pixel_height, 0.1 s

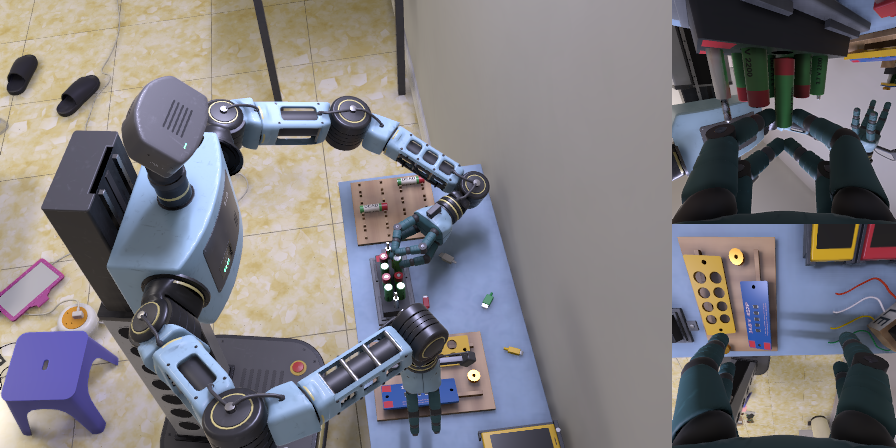R 35 1257 566, 0 100 0, 8 0 -100, 112, tips 19 -66 131, 19 66 131, -19 66 131, -19 -66 131. L 13 1301 894, -74 6 -67, 67 -2 -74, 13, tips 19 15 131, 19 -15 131, -19 -6 130, -19 6 130. Base. Camera 1411, -7 80 60, 100 9 0

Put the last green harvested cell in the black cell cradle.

R419391154t500500500i500500500m500500500r500500500 L398255103505500497487t500494498i500511496m500507497r500492496 B500500500
